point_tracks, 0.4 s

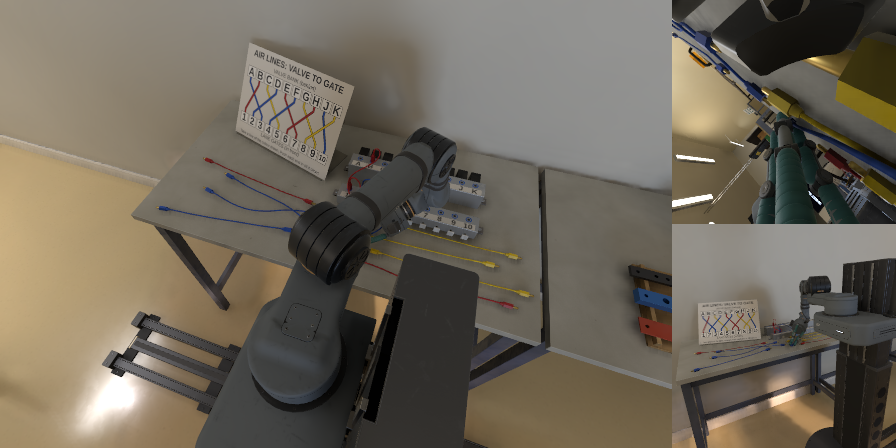R 5 64 909, -86 50 12, 36 41 84, 18. Base. Camera 801, 0 -57 -82
0: (374.5, 224.2, 0.895)
1: (334.5, 243.5, 0.894)
2: (339.2, 248.3, 0.925)
base: (0.000, 0.000, 0.000)

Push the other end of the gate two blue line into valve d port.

0: (375.2, 219.5, 0.877)
1: (335.6, 240.5, 0.883)
2: (338.2, 243.2, 0.900)
